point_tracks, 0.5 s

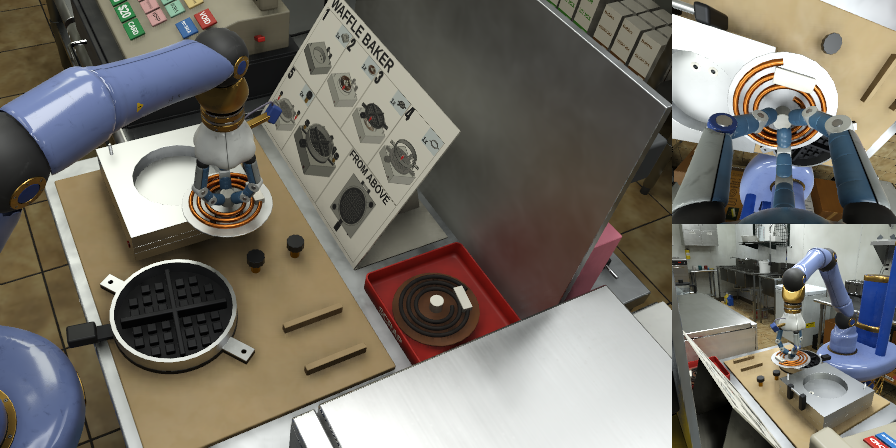R -168 -47 1083, -8 66 75, 22 74 -63, 14, tips 0 -17 144, 12 8 144, -12 7 143. Base. Camera 938, 8 -66 -74
0: (223.0, 134.0, 0.994)
1: (224.9, 184.8, 1.094)
2: (227.5, 200.7, 1.072)
3: (0.000, -0.017, 0.144)
4: (0.012, 0.008, 0.144)
5: (-0.012, 0.007, 0.143)
base: (0.000, 0.000, 0.000)

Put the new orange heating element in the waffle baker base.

0: (177.4, 99.6, 1.052)
1: (182.8, 149.7, 1.154)
2: (184.7, 166.0, 1.129)
3: (0.000, 0.009, 0.127)
4: (-0.019, -0.012, 0.117)
5: (0.017, -0.012, 0.117)
